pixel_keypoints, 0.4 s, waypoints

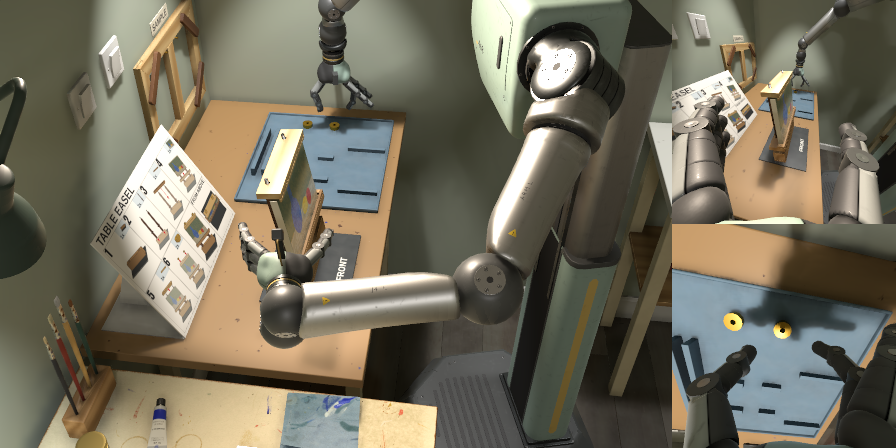R -4 -340 2158, 2 75 66, 99 -8 6, 65, tips 0 -42 145, 23 103 129, 0 40 147, -23 101 130. L -89 25 1332, -5 -54 84, 100 -5 3, 126, tips 0 76 145, 23 -74 147, 0 -74 147, -23 -74 147. Base. Camera 1249, -3 -75 -66

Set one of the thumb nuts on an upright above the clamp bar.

R497274505484330505510328504t500504500i500500500m500495500r500502499 L448579500 B500500500
